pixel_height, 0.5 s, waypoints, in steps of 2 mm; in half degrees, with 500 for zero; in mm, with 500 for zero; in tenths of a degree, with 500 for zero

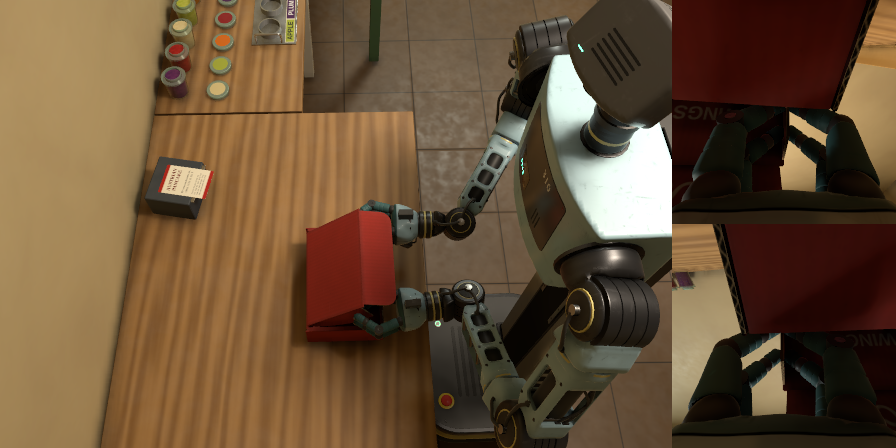R 11 1210 624, -100 4 2, -2 -6 -100, 0, tips 19 -9 129, 19 6 128, -19 7 129, -19 -9 129. L 15 1207 419, -99 3 -11, 11 10 -99, 0, tips 18 9 129, 19 -4 128, -19 -6 127, -19 7 128. Base. Camera 2184, -2 89 46, 100 3 0

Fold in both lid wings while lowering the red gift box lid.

R361223486509492500520t500488501i500511502m500511501r500489500 L357314489500500500500t500486493i501521486m501524483r501473480 B500500500
